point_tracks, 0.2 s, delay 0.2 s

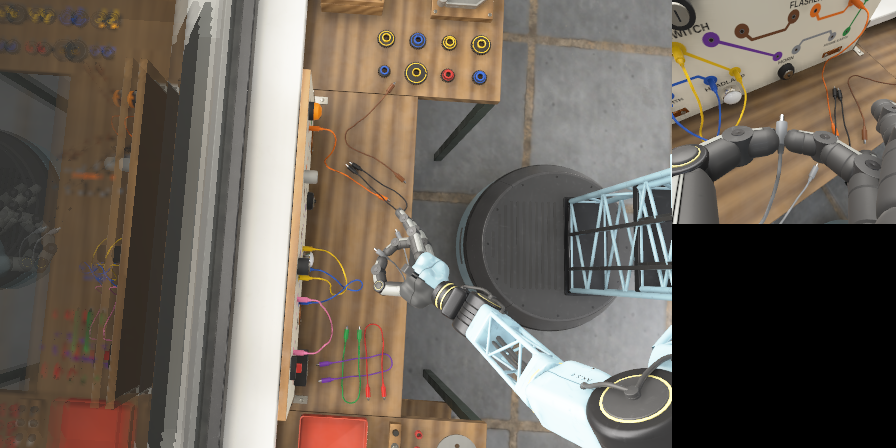R 109 69 1279, -61 -42 67, 59 -81 4, 4, tips 0 -17 158, 30 95 176, 0 10 161, -30 95 177. Base. Camera 1467, 1 -9 -100
0: (420.8, 278.7, 1.198)
1: (380.0, 257.4, 1.278)
2: (386.2, 248.9, 1.279)
3: (0.000, -0.017, 0.158)
4: (0.030, 0.095, 0.176)
5: (0.000, 0.010, 0.161)
6: (-0.030, 0.095, 0.177)
base: (0.000, 0.000, 0.000)

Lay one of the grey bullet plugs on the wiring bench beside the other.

0: (411.6, 283.8, 1.236)
1: (379.2, 254.5, 1.319)
2: (385.7, 248.9, 1.319)
3: (0.000, 0.002, 0.145)
4: (0.030, 0.094, 0.176)
5: (0.000, -0.020, 0.138)
